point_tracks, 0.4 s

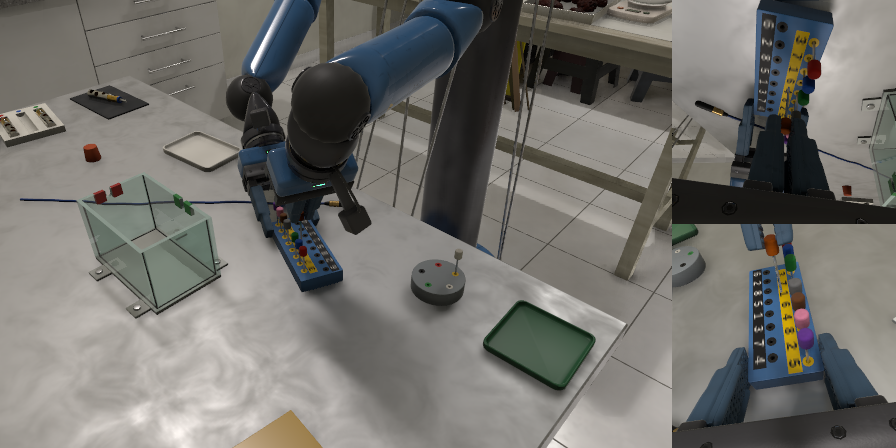R -67 -3 816, 32 89 -32, -92 23 -31, 60. L -47 -21 723, -19 42 89, -93 22 -31, 9. Camera 1321, 0 -81 -59
0: (266.7, 151.9, 0.854)
1: (314.8, 214.8, 0.829)
2: (263.7, 226.8, 0.804)
10: (313.1, 159.2, 0.617)
11: (288.8, 209.8, 0.718)
12: (309.3, 205.1, 0.727)

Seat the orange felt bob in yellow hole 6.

0: (266.8, 151.6, 0.855)
1: (311.8, 215.0, 0.827)
2: (267.2, 225.5, 0.805)
10: (304.0, 164.8, 0.620)
11: (284.1, 213.6, 0.723)
12: (298.5, 210.3, 0.729)
